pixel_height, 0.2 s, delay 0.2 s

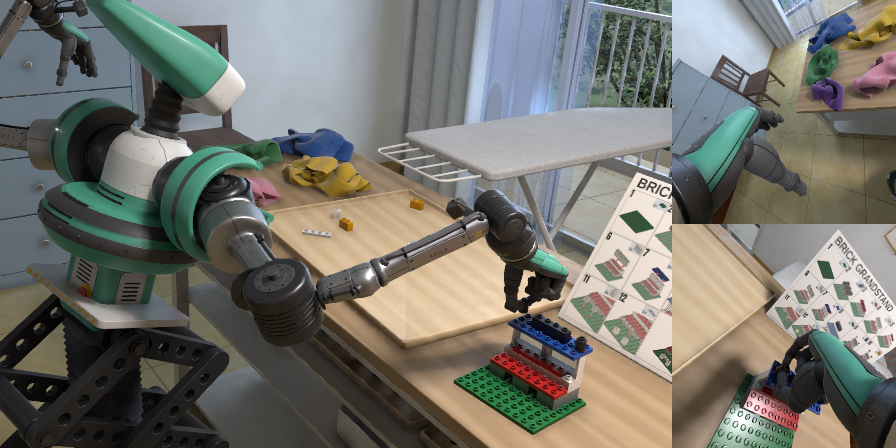R 336 610 1131, 4 100 0, 79 -3 62, 4, tips 18 33 106, 19 59 108, 6 45 62, -10 42 56, -22 42 51. L -571 430 1816, -2 100 -1, -35 -2 -94, 96, tips 15 12 123, 21 -106 124, 4 -106 125, -13 -107 122, -28 -104 102. Base. Camera 719, 2 39 92, 100 -5 0

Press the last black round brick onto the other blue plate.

R524314100500500500496t500503498i501493496m500499501r500501500l500500500 L076075289 B500500500
